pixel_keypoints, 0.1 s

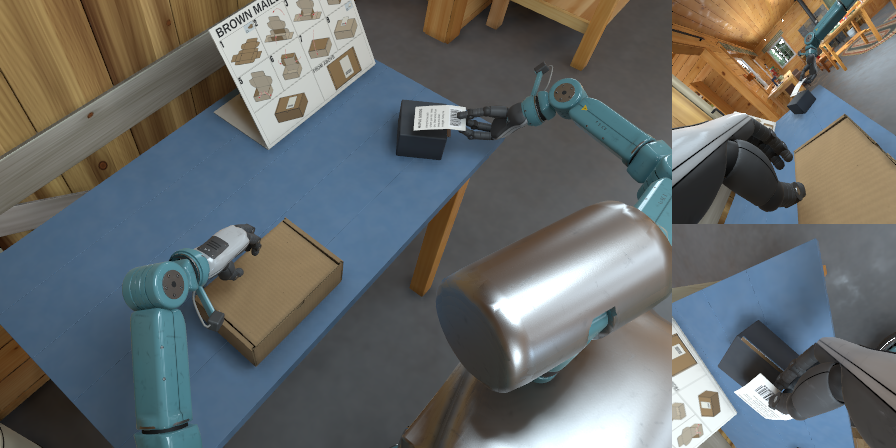R 283 -236 1243, -99 -15 7, -3 57 82, 0, tips 15 41 124, 21 53 125, 4 53 125. L -161 64 980, 14 30 94, -49 85 -19, 30, tips 15 -25 124, 21 -69 125, 4 -69 125. Base. Camera 1823, 3 -57 -82

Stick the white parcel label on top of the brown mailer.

R678352501625336501624346501t500504499i500498500m500498500 L386526500400573500417533501t500500500i500501500m500500500 B500500500
